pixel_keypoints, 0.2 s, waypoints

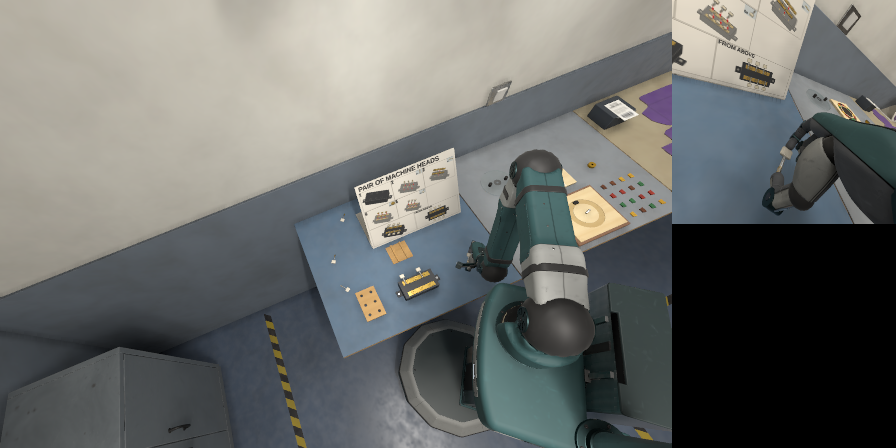R 511 136 1176, 0 45 89, 35 -84 42, 25, tips 16 20 107, 17 74 107, 6 45 63. Base. Camera 1205, -13 -48 -87

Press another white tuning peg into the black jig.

R629532508617556508617546503t500505499i500497499m500500500 B500500500
